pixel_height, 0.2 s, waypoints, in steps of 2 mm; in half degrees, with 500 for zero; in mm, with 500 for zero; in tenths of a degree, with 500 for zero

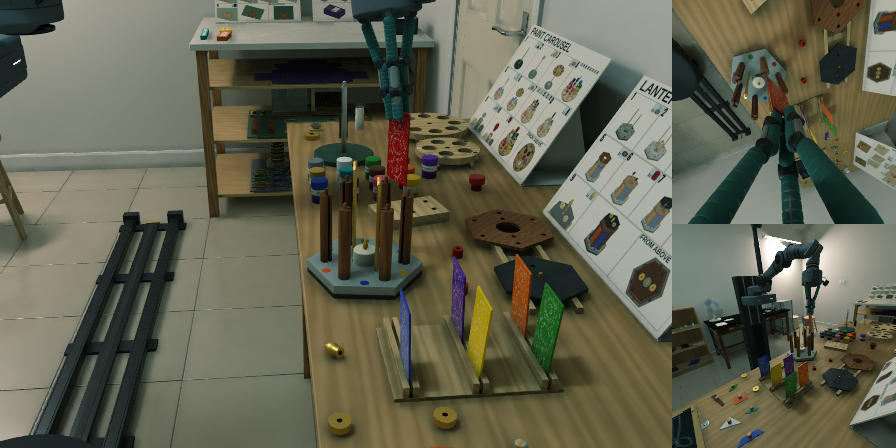R 92 277 964, 13 96 -24, 89 0 46, 7. Base. Camera 1360, 0 43 90, 100 0 0

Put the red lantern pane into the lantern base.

R397111541500500500493 B500500500
